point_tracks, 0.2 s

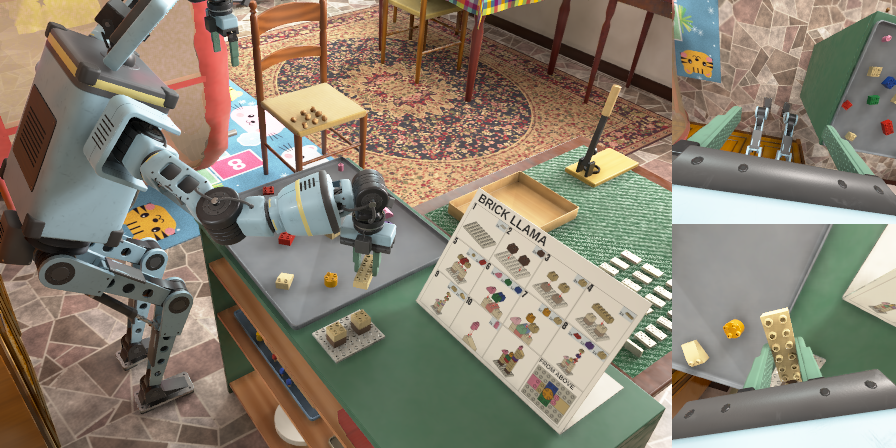R 68 98 1388, 0 78 62, 95 20 -25, 30. L -314 -483 1772, 0 78 62, 54 52 -66, 110. Base. Camera 1036, 0 -78 -62
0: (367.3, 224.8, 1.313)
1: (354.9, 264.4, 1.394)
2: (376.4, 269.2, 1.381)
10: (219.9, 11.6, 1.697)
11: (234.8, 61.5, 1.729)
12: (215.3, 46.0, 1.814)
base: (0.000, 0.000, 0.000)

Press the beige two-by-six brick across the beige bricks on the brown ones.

0: (367.4, 224.8, 1.313)
1: (361.4, 265.8, 1.390)
2: (370.1, 267.8, 1.385)
10: (220.0, 11.6, 1.697)
11: (234.8, 61.5, 1.729)
12: (215.4, 46.0, 1.815)
